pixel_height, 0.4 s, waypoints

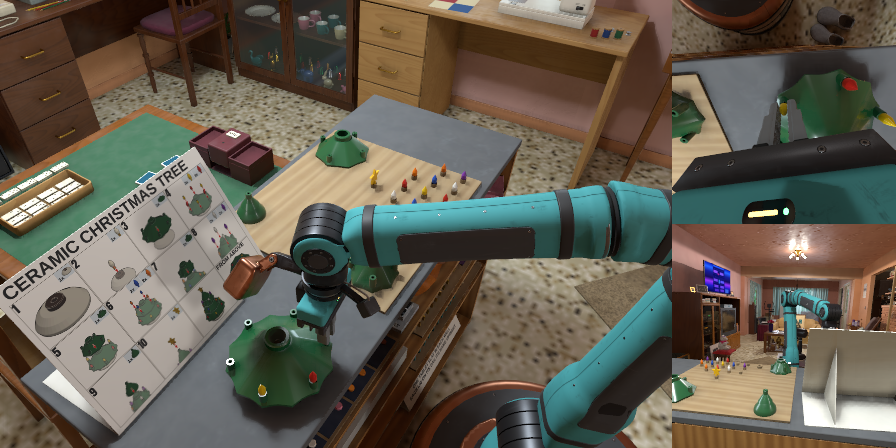R -22 736 530, 0 100 0, -41 0 -91, 11. Camera 812, 0 67 74, 100 1 0

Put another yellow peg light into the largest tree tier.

R325331080500500500511
